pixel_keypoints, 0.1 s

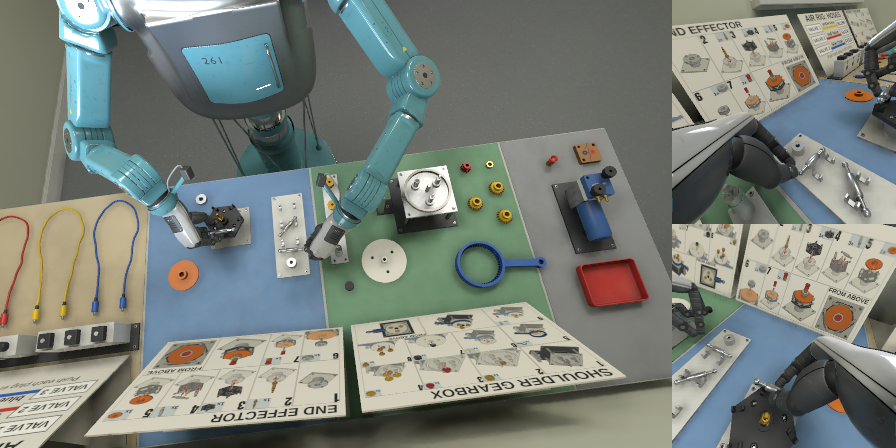R -282 18 884, 45 5 89, 10 99 -10, 1, tips 15 35 125, 16 57 125, 7 45 62. L -66 52 898, -43 16 89, 29 -91 30, 0, tips 15 -39 124, 18 -51 125, 6 -44 68. Base. Camera 1734, -5 -33 -94

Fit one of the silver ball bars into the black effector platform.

R342507502383506501384514502t501508498i501493498m500500500 L492521500474522501471538499t500496499i500502499m500500500 B500500500
